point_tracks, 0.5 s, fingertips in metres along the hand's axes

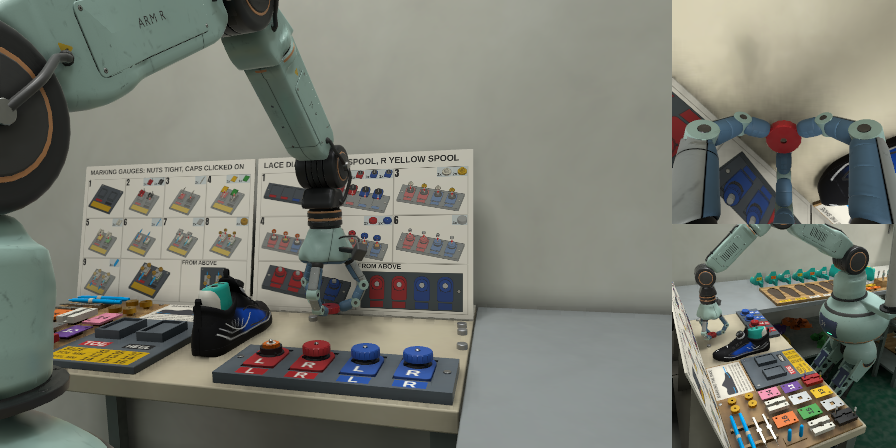R -12 153 916, 4 99 10, -99 5 -13, 34, tips 0 -25 132, 21 12 132, -22 12 132. Base. Camera 265, -4 -99 -10
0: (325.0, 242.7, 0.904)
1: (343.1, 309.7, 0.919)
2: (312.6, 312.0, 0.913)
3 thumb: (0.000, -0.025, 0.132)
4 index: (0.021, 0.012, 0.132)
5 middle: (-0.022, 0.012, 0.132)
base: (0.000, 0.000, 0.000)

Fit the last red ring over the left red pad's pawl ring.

0: (292.8, 237.9, 0.794)
1: (309.2, 314.4, 0.809)
2: (283.9, 316.5, 0.803)
3 thumb: (0.000, -0.021, 0.130)
4 index: (0.015, 0.009, 0.129)
5 middle: (-0.016, 0.009, 0.129)
